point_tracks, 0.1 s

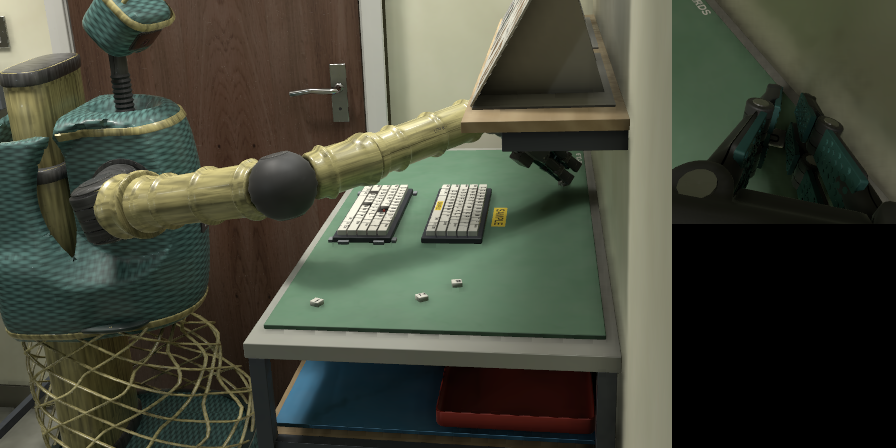R 470 -113 1887, 73 45 52, 45 27 -85, 15. Base. Camera 600, -7 -94 -33
0: (527.9, 138.9, 1.824)
1: (558.4, 165.9, 1.902)
2: (569.8, 169.6, 1.872)
base: (0.000, 0.000, 0.000)

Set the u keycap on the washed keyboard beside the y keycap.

0: (509.9, 127.1, 1.825)
1: (547.8, 156.4, 1.886)
2: (555.0, 159.9, 1.859)
